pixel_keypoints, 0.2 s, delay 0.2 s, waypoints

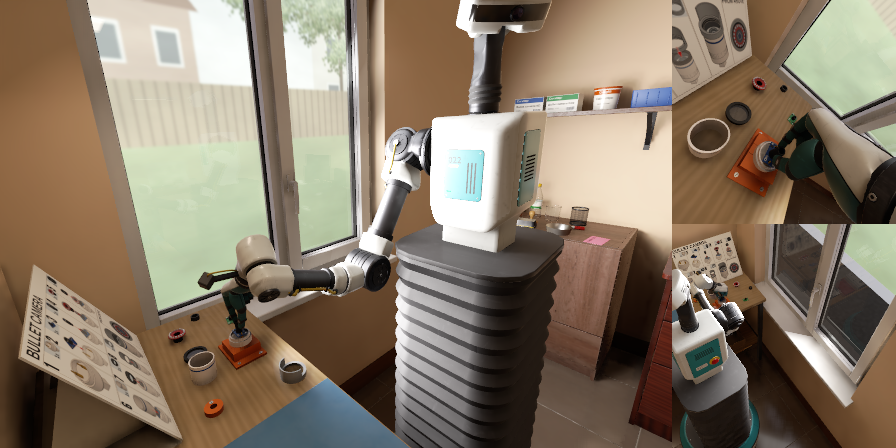R -239 237 780, 5 96 28, -68 -18 71, 4, tips 15 33 124, 16 59 125, 7 45 62, -10 43 56, -22 42 51. Base. Camera 520, -5 -96 -28

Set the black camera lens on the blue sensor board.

R394576500406645503396641497t500496500i499504500m500500501r500500500l501499501 B500500500
